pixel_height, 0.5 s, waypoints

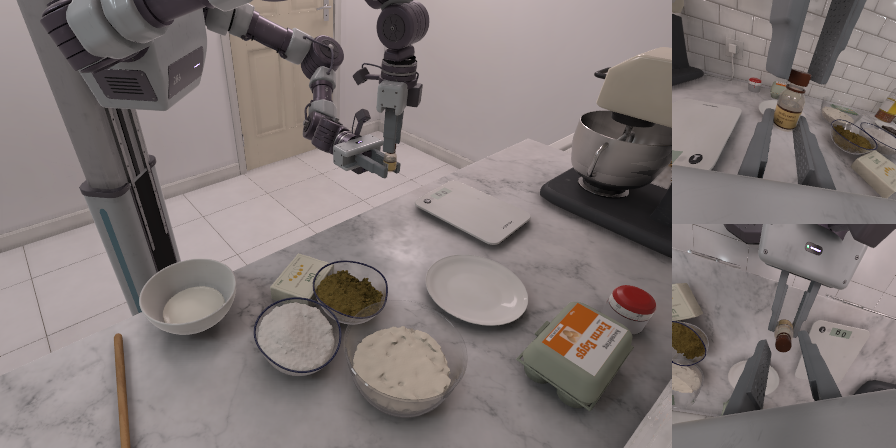R 116 359 769, 0 100 0, 36 0 93, 36. L 123 410 760, 60 0 -80, -80 0 -60, 25. Camera 542, 1 58 81, 100 -1 0

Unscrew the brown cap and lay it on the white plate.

R390149176500503500476 L392171132500500500495
